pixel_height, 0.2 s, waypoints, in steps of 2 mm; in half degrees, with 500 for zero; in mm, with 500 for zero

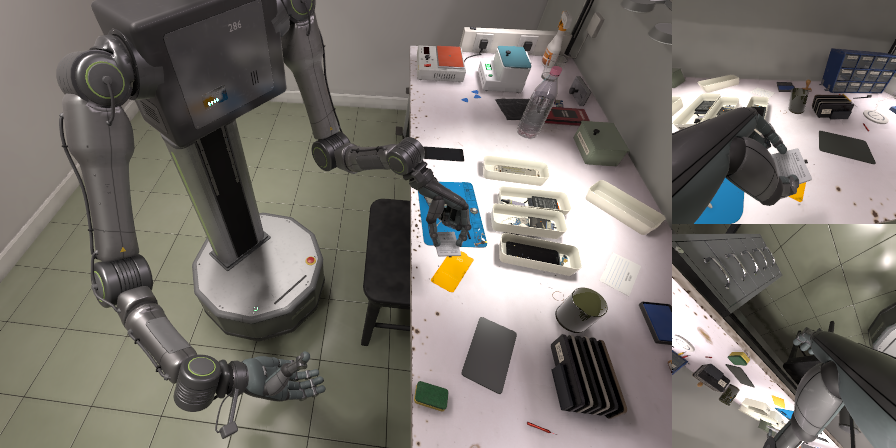R -37 802 266, 95 -12 30, 11 99 2, 114, tips 18 -44 125, 25 155 125, 5 154 126, -15 155 122, -37 148 100. L 286 777 589, 1 79 -62, -100 0 -2, 23, tips 18 -29 148, 18 -86 149, 8 -54 74, -12 -51 67, -26 -49 60. Camera 1658, -1 77 64, 100 1 0

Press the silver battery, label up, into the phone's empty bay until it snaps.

R364318465535480457500t499500500i500499500m500500500r500501500l499501498 L438203424500495501484t501480495i502520495m500500501r499500500l500500500
